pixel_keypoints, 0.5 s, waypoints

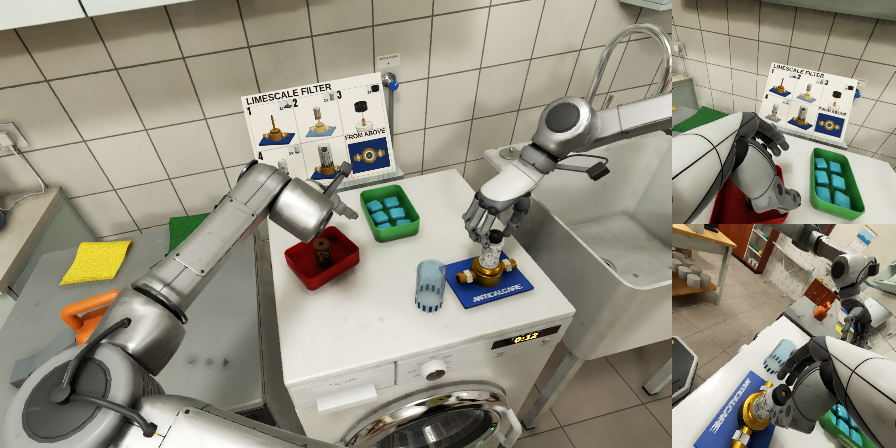R 315 23 720, 10 75 65, -95 27 -16, 38, tips 14 23 134, 25 77 135, 6 78 135, -12 78 131. L 10 -40 769, 59 20 78, 65 45 -61, 60, tips 12 -13 134, 25 -89 136, 7 -89 135, -11 -89 132. Base. Camera 663, -10 -74 -66

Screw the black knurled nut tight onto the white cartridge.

R671441502662500522655530481t500500500i500500500m500500500r500500500 L466447501515481503493460498t500499500i500500500 B500500500
